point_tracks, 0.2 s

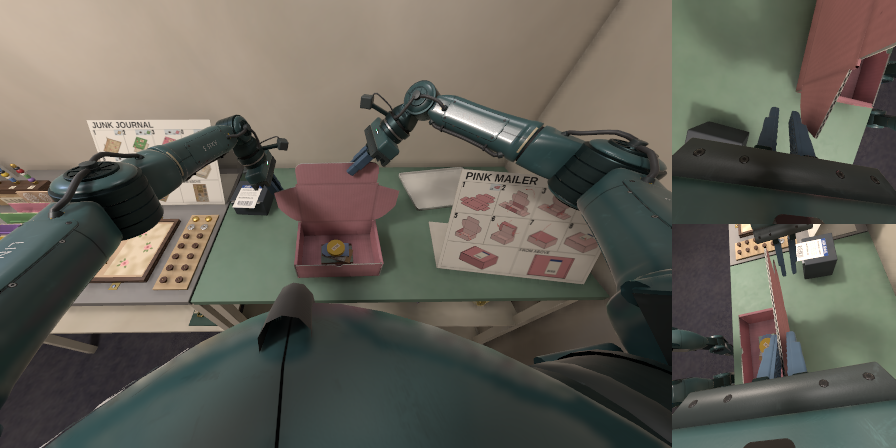R 41 -143 573, -65 51 57, -4 -77 64, 9. L -168 -91 673, 33 60 73, 3 77 -64, 15. Base. Head -9 50. Camera 627, 0 -64 -77
0: (387.9, 132.6, 0.505)
1: (351.7, 170.6, 0.564)
2: (350.7, 163.6, 0.583)
10: (255.4, 160.8, 0.585)
11: (278.2, 196.8, 0.662)
12: (279.7, 188.8, 0.684)
base: (0.000, 0.000, 0.000)
head: (-0.159, 0.877)

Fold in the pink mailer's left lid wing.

0: (387.9, 132.6, 0.505)
1: (351.5, 169.5, 0.567)
2: (350.8, 164.7, 0.579)
10: (255.4, 160.8, 0.585)
11: (278.2, 196.8, 0.661)
12: (279.6, 188.8, 0.684)
head: (-0.160, 0.877)
